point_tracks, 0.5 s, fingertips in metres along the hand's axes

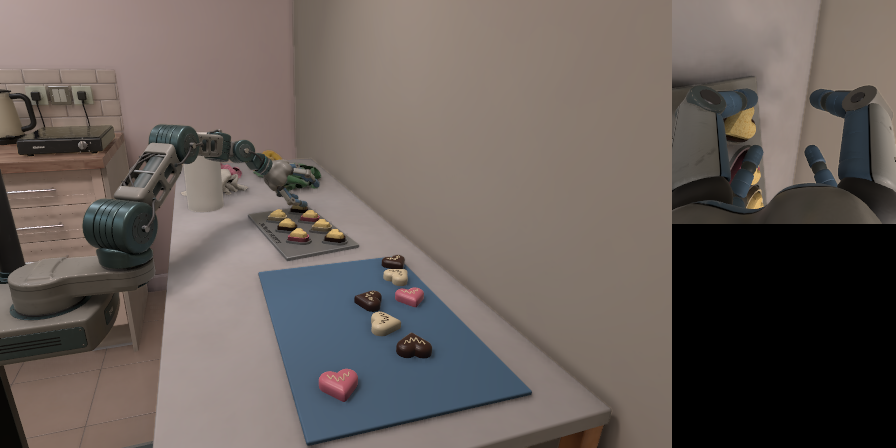R -108 -115 1517, 72 42 56, 69 -37 -62, 89, tips 0 -54 158, 54 0 157, 0 54 157, -54 0 157. Base. Camera 517, 1 -94 -35
0: (275.8, 172.6, 1.450)
1: (293.4, 196.0, 1.550)
2: (314.1, 182.6, 1.483)
3 thumb: (0.000, -0.054, 0.158)
4 index: (0.054, 0.000, 0.157)
5 middle: (0.000, 0.054, 0.157)
6 ring: (-0.054, 0.000, 0.157)
base: (0.000, 0.000, 0.000)

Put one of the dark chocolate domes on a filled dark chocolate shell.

0: (284.5, 168.8, 1.354)
1: (300.4, 197.6, 1.453)
2: (326.3, 182.9, 1.371)
3 thumb: (0.000, -0.062, 0.158)
4 index: (0.063, 0.000, 0.157)
5 middle: (0.000, 0.063, 0.157)
6 ring: (-0.063, 0.000, 0.157)
